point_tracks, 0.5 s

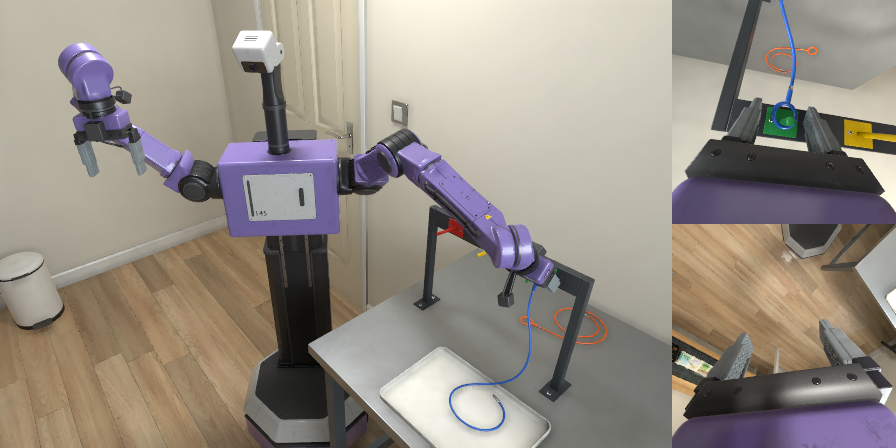R -473 -119 981, 4 86 51, 100 -3 -2, 94. L 444 118 994, 58 37 72, -62 -38 69, 60. Base. Camera 928, -4 -86 -51
0: (99.2, 113.1, 0.920)
1: (89.9, 168.7, 0.982)
2: (142.1, 166.8, 0.980)
10: (521.9, 260.0, 0.908)
11: (521.2, 268.8, 1.022)
12: (554.9, 285.6, 0.967)
base: (0.000, 0.000, 0.000)

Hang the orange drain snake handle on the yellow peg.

0: (99.2, 113.1, 0.920)
1: (89.9, 168.7, 0.982)
2: (142.1, 166.9, 0.980)
10: (518.8, 256.3, 0.893)
11: (518.5, 265.7, 1.007)
12: (552.6, 282.5, 0.952)
